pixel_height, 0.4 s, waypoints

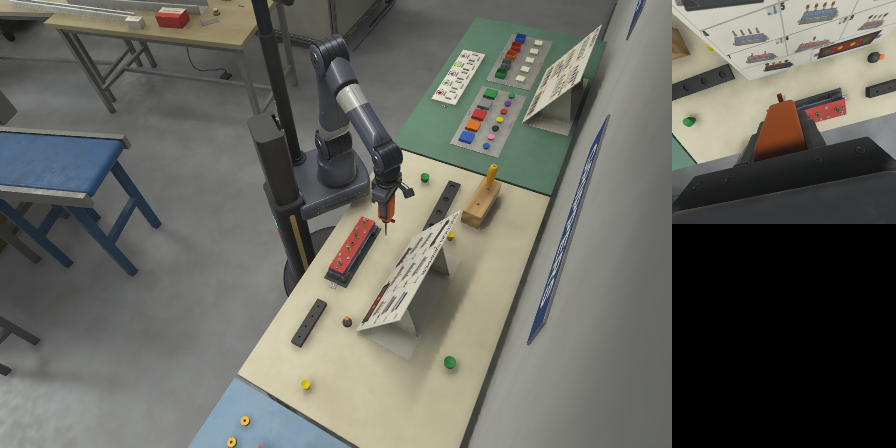R 65 1081 843, 0 100 0, -51 0 -86, 42. Base. Camera 1356, -7 81 59, 100 9 0

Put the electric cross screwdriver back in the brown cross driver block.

R430189282501504500490 B500500500
